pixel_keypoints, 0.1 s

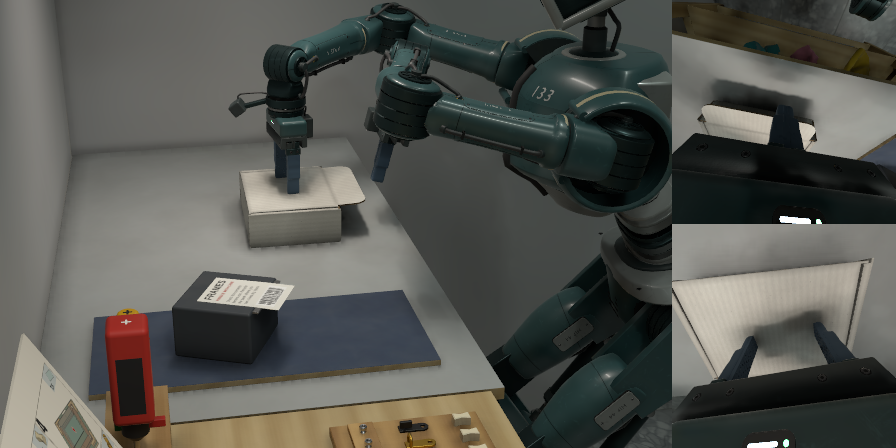R -88 -81 1885, 0 93 37, -29 -35 89, 79. L 74 -87 1858, -24 91 33, 15 37 -92, 0. Base. Camera 1505, -1 -93 -38

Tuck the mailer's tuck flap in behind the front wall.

R448322497457434496443406499 L557328500542428499539422501 B500500500
